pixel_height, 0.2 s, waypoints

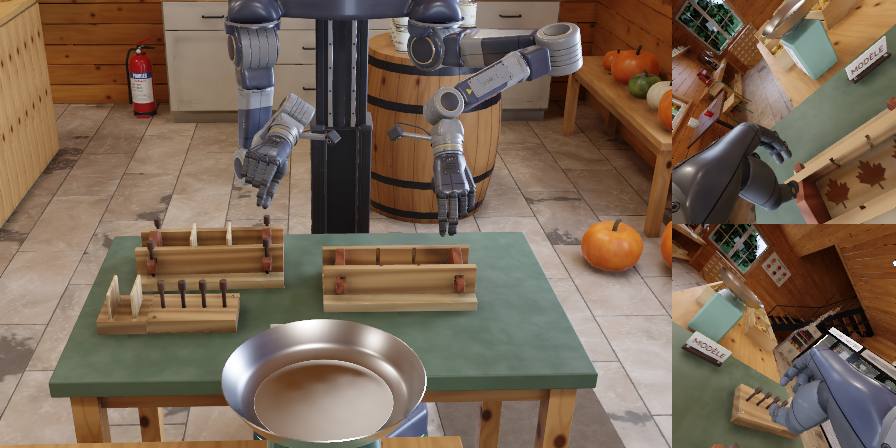R -143 694 1550, -25 85 -46, -17 -51 -85, 16, tips 15 25 124, 15 68 126, 6 43 75, -10 40 66, -21 40 59. L 221 728 1515, 6 100 0, -5 0 100, 31, tips 15 -24 125, 24 -69 125, 6 -70 125, -10 -40 66, -21 -40 59. Base. Camera 895, 0 43 90, 100 0 0

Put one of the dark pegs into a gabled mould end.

R257211187508493513500t500500500i500500500m500500500r500500500l500500500 L465217179500500519500t500500500i500500500m501499500r500500500l500500500 B500500500
